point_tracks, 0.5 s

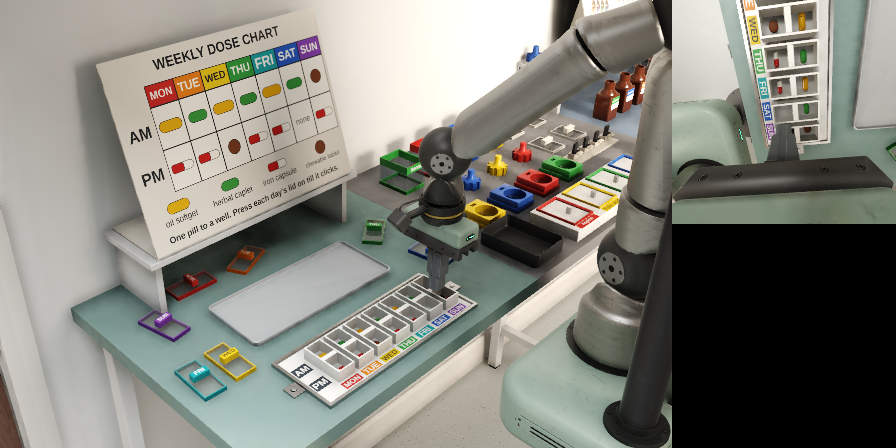R 159 91 1237, 1 86 51, -69 -37 63, 0. Base. Camera 1616, -1 -86 -51
0: (440.2, 214.7, 1.176)
1: (440.5, 283.1, 1.230)
2: (430.8, 277.9, 1.243)
base: (0.000, 0.000, 0.000)

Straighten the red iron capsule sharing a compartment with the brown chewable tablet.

0: (449.4, 216.3, 1.194)
1: (449.2, 283.6, 1.249)
2: (439.7, 278.4, 1.261)
